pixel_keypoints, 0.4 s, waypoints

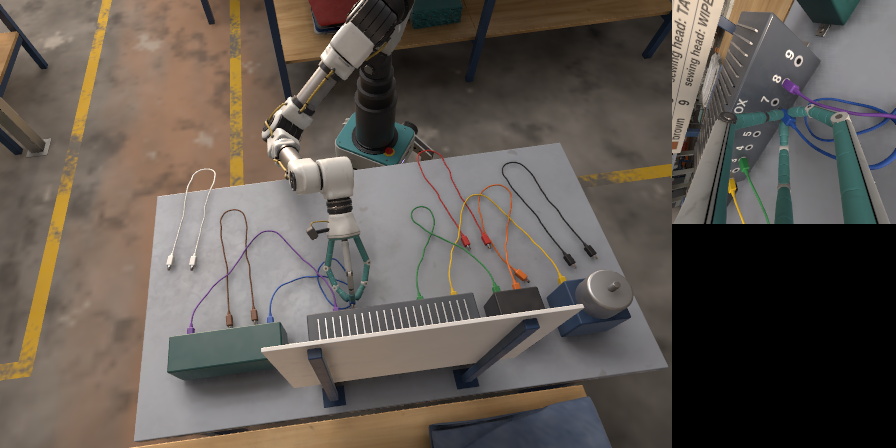R 38 173 1024, 14 98 12, -3 -12 99, 9, tips 0 -7 198, 11 7 199, -11 6 198. Base. Camera 1039, -6 -49 -87

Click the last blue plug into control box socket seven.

R508544493516621488515615495t500505498i472492488m527494488
